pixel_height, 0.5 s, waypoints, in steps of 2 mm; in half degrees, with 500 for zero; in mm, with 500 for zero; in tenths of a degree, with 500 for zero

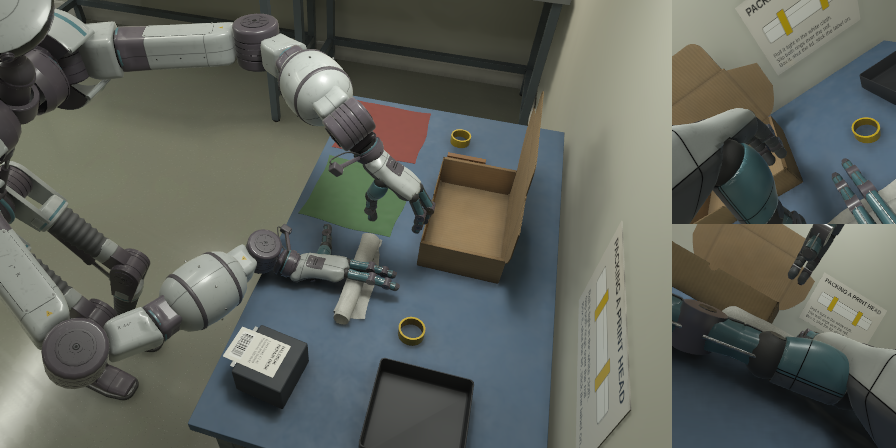R 42 1139 821, 55 83 -9, 79 -55 -27, 119, tips 154 1 39, 38 177 119, 6 190 125. L 128 931 871, 0 100 -1, -96 0 29, 80, tips 21 -8 153, 30 -108 155, 6 -108 155. Base. Camera 1939, 0 74 68, 100 0 0

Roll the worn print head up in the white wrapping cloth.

R342284410t500500499i500499501m500500500 L394218504500500500501t500500500i500500500m500501500 B500500500
